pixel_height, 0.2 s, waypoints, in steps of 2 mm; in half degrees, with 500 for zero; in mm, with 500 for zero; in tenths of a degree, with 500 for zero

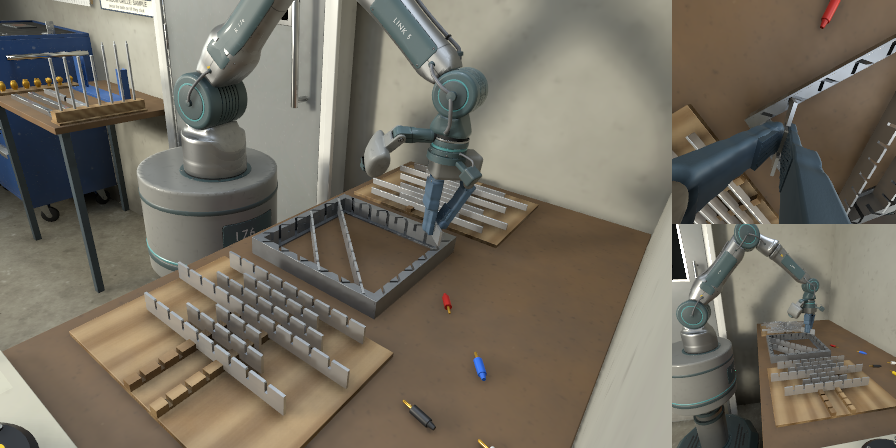R 205 394 749, -3 100 0, -99 -3 -10, 3. Base. Camera 1273, 3 47 88, 100 -6 0

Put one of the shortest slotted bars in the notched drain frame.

R431226438500499498497 B500500500
